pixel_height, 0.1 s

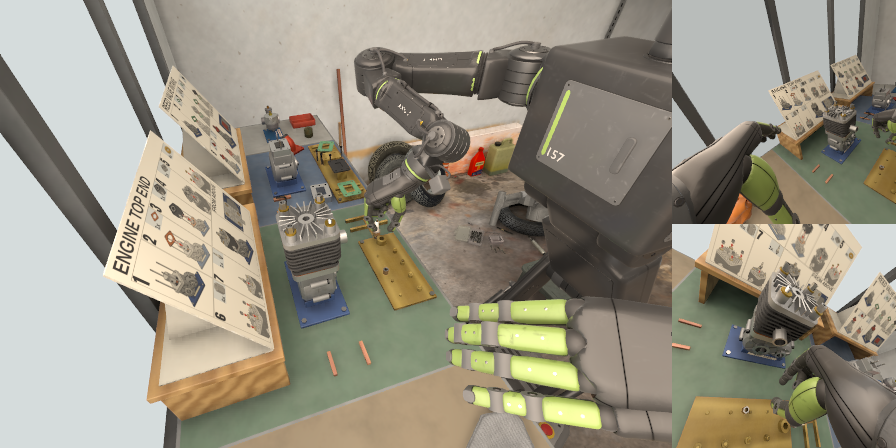R 82 459 525, 1 100 0, -99 1 12, 10, tips 15 29 124, 15 64 126, 6 44 74, -10 40 66, -21 39 60. L 163 265 145, -19 86 47, 96 27 -10, 96, tips 7 30 114, 22 -117 119, 4 -118 124, -14 -119 117, -38 -123 85. Base. Camera 623, -3 65 76, 100 4 0

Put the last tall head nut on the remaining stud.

R385242111500514500499t500500500i500500500m500500500r500500500l500500499 L533339358t501500500i500500500r500500500l500499500 B500500500
